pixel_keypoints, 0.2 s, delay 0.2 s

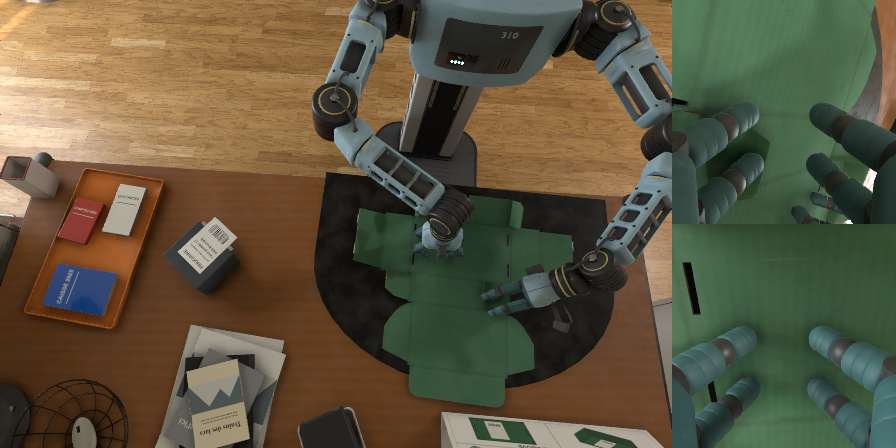R 239 56 991, 11 35 93, 99 8 -15, 31, tips 19 -24 131, 19 23 131, -19 23 131, -19 -24 131. L 348 176 922, -70 40 59, -67 -9 -74, 29, tips 19 23 131, 19 -23 131, -19 -21 131, -19 23 131. Base. Camera 980, -2 -34 -94

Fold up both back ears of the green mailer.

R576524440577554440596559426t500501499i500500500m500500500r500501500 L727574409667601449684598441t500500500i500499499m500498500r500501500 B500500500
